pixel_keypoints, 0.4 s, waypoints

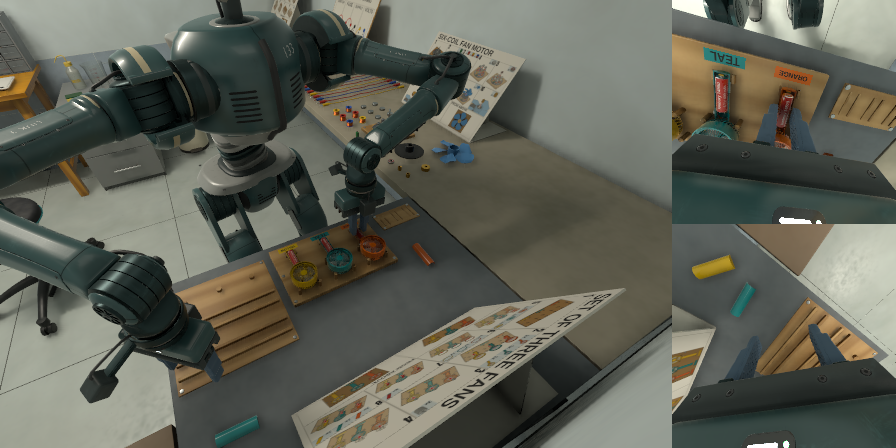R -221 222 495, 2 72 69, -97 -15 19, 67. L 55 9 799, 1 72 69, 88 -33 34, 18. Base. Camera 592, -2 -72 -69

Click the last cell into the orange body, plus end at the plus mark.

R328654500 L523445496527498496514506496 B500500500
